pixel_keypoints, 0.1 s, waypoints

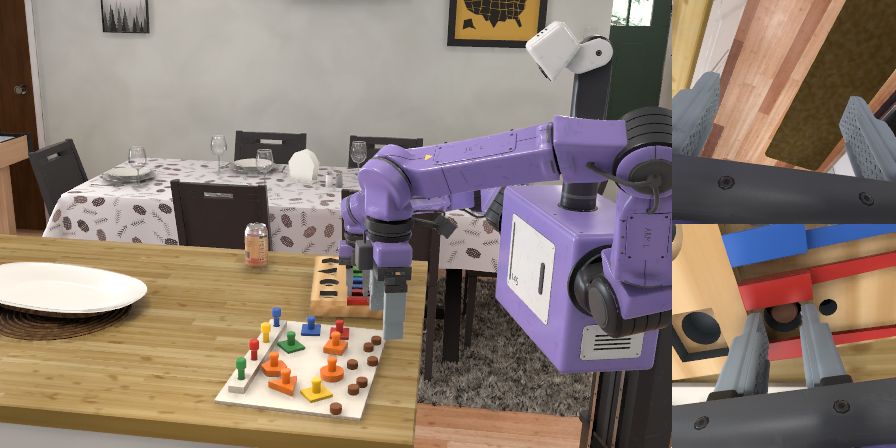R 53 164 1868, -2 96 30, 100 2 -1, 28. L 74 136 1118, -2 96 29, 13 29 -95, 94. Base. Camera 757, 2 -96 -29

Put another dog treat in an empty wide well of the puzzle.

R533542432519614433542614433 L551521500 B500500500
